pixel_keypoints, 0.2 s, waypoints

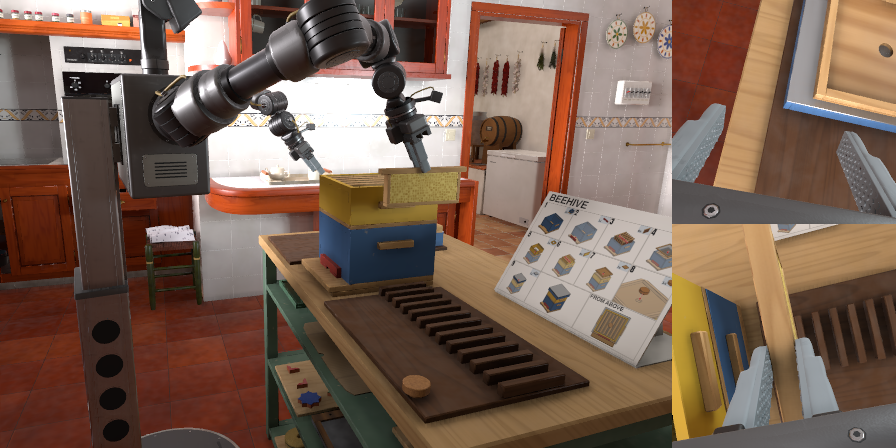R 196 -133 1117, 39 85 35, 34 22 -92, 19. L -70 -200 1792, 57 73 38, 34 21 -92, 86. Base. Camera 470, 1 -97 -23

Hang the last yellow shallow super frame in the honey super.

R549310562565379552568380569 L461379500485420500476415500 B500500500
